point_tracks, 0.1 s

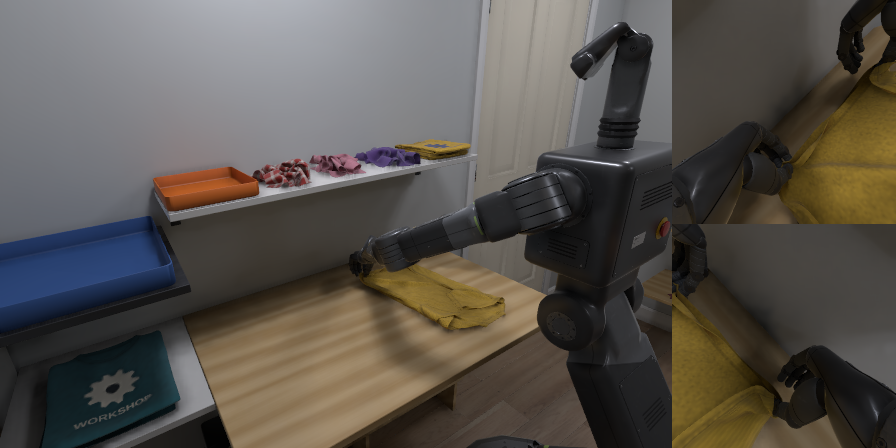R 289 131 1555, -16 86 49, -77 -42 49, 25, tips 15 26 124, 21 67 125, 4 67 125, -12 67 122, -27 68 110. L 108 189 1417, -2 85 53, 30 51 -81, 0, tips 16 -43 122, 21 -56 125, 4 -55 124, -13 -52 122, -27 -55 109. Base. Camera 1493, -5 -94 -35
0: (412.0, 230.0, 1.496)
1: (409.3, 257.1, 1.544)
2: (399.9, 252.1, 1.566)
3: (0.015, 0.026, 0.124)
4: (0.021, 0.067, 0.125)
5: (0.004, 0.067, 0.125)
6: (-0.012, 0.067, 0.122)
7: (-0.027, 0.068, 0.110)
10: (365.5, 247.2, 1.354)
11: (364.4, 274.6, 1.409)
12: (362.5, 271.3, 1.425)
13: (0.016, -0.043, 0.122)
14: (0.021, -0.056, 0.125)
15: (0.004, -0.055, 0.124)
16: (-0.013, -0.052, 0.122)
17: (-0.027, -0.055, 0.109)
base: (0.000, 0.000, 0.000)

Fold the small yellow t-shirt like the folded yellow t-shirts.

0: (411.6, 230.5, 1.498)
1: (409.1, 257.5, 1.546)
2: (399.4, 252.4, 1.568)
3: (0.015, 0.026, 0.125)
6: (-0.012, 0.068, 0.122)
7: (-0.027, 0.070, 0.109)
10: (365.4, 247.0, 1.354)
11: (364.4, 274.4, 1.410)
12: (362.5, 271.1, 1.426)
13: (0.017, -0.053, 0.118)
14: (0.021, -0.048, 0.122)
16: (-0.013, -0.053, 0.122)
